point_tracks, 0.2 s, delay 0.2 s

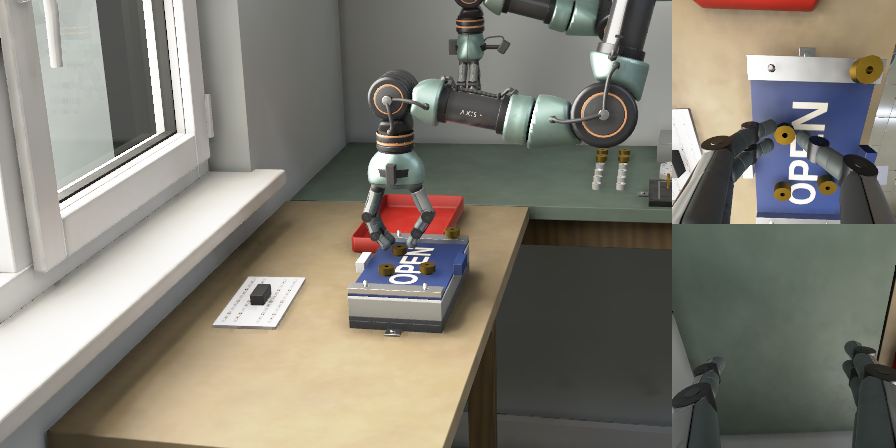R 292 -264 2406, 6 95 31, -26 31 -91, 126, tips 0 -75 146, 12 74 147, -12 74 147. L 100 23 1796, 5 95 31, 96 5 -28, 22, tips 0 22 145, 12 -16 147, -12 -18 147. Base. Camera 664, -5 -95 -31
0: (469.7, 44.1, 2.369)
1: (475.8, 93.0, 2.472)
2: (465.6, 107.3, 2.339)
3: (0.000, -0.075, 0.146)
4: (0.012, 0.074, 0.147)
5: (-0.012, 0.074, 0.147)
10: (395.3, 165.2, 1.759)
11: (410.3, 238.1, 1.790)
12: (384.7, 236.8, 1.802)
13: (0.000, 0.022, 0.145)
14: (0.012, -0.016, 0.147)
15: (-0.012, -0.018, 0.147)
base: (0.000, 0.000, 0.000)

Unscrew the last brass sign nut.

0: (469.8, 44.1, 2.369)
1: (475.9, 92.9, 2.472)
2: (465.7, 107.2, 2.339)
10: (411.0, 150.3, 1.766)
11: (424.5, 226.1, 1.784)
12: (402.3, 218.9, 1.824)
13: (0.000, 0.025, 0.145)
14: (0.012, -0.025, 0.147)
15: (-0.012, -0.025, 0.147)
